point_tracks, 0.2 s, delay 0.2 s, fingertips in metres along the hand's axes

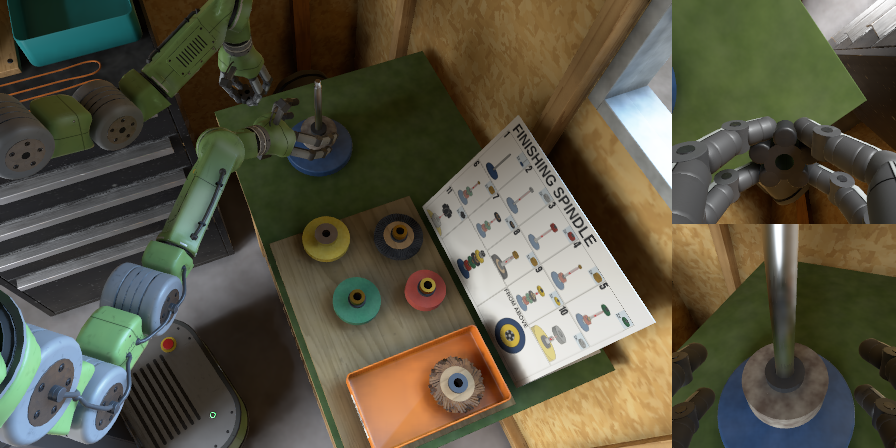R -56 -211 1177, 62 -31 72, 69 66 -31, 106, tips 18 -61 147, 18 60 146, -18 61 146, -18 -61 147. L -204 -299 1256, -2 44 90, -95 -29 12, 10, tips 18 13 146, 18 -13 146, -18 -22 147, -18 23 146. Base. Camera 1073, 2 -44 -90
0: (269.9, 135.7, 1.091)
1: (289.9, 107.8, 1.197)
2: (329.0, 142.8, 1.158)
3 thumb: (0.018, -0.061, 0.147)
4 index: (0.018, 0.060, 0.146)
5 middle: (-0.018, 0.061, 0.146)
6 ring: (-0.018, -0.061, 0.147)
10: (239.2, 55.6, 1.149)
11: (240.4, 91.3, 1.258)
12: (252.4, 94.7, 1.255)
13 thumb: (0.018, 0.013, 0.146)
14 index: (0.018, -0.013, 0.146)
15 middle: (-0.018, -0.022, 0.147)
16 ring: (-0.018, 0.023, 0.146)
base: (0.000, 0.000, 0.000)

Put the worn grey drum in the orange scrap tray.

0: (280.4, 137.0, 1.124)
1: (298.9, 109.7, 1.230)
2: (337.3, 143.6, 1.192)
4 index: (0.018, 0.060, 0.147)
5 middle: (-0.018, 0.061, 0.147)
10: (239.1, 55.5, 1.149)
11: (242.3, 91.8, 1.258)
12: (250.4, 94.1, 1.255)
13 thumb: (0.018, 0.002, 0.141)
14 index: (0.019, 0.000, 0.140)
15 middle: (-0.017, 0.008, 0.133)
16 ring: (-0.017, -0.003, 0.136)
